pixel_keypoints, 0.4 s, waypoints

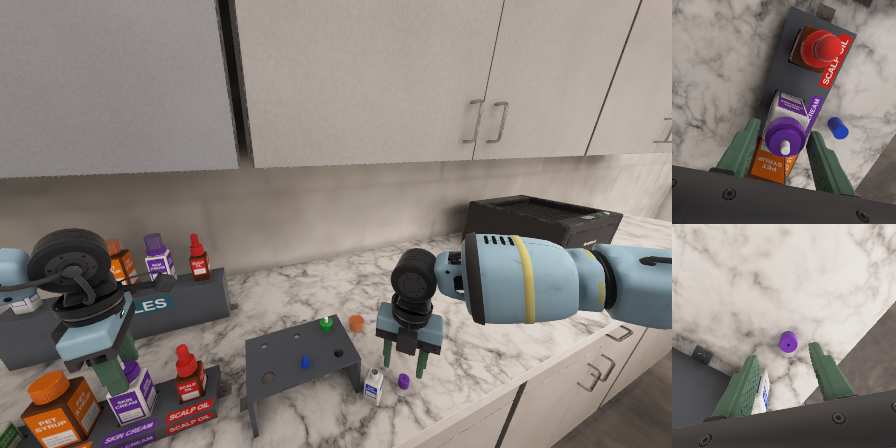R 134 279 446, 0 94 34, 93 13 -35, 51. L -350 241 370, 0 94 35, 48 31 -82, 50. Base. Camera 471, 0 -94 -34

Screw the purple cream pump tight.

R572636500548698500584716500 L262629500283738518294696484 B500500500
